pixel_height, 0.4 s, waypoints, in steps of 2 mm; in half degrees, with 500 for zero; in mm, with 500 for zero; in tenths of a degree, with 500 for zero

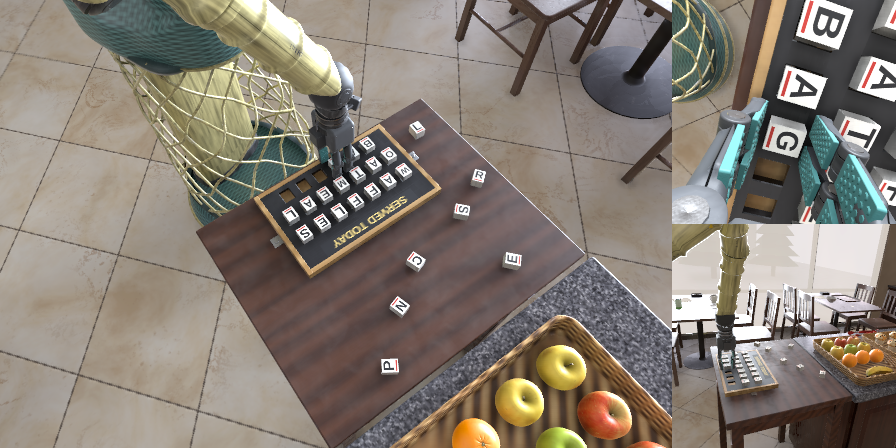R -39 858 609, 0 100 0, 57 0 -82, 40. Base. Camera 1768, -4 89 46, 100 4 0

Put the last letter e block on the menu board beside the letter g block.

R341156468500512500500 B500500500
